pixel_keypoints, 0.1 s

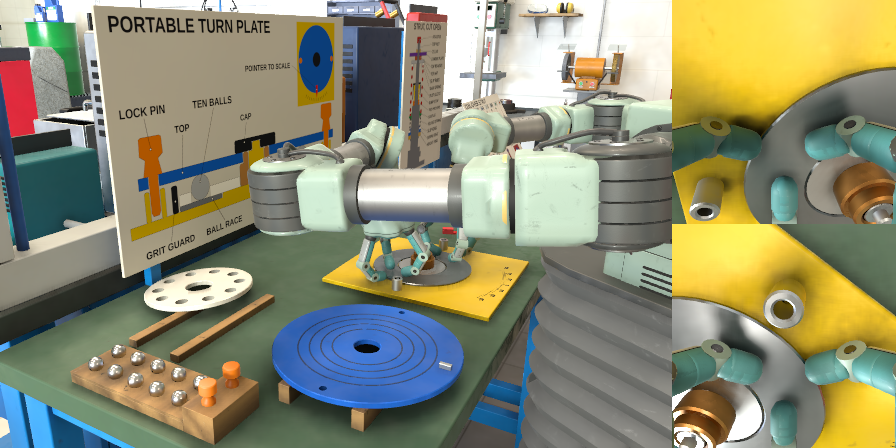R 217 66 1123, -14 97 21, 89 22 -40, 31, tips 0 -24 132, 20 12 132, -21 12 132. L 102 91 1045, 13 91 39, -9 -39 92, 32, tips 0 24 133, 21 -12 132, -21 -12 132. Base. Camera 424, 1 -95 -31

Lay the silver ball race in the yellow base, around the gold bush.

R621460498600547495619554500t500495501i484491485m496503501 L550482502555566497559581508t500505500i482511485m496496500 B500500500
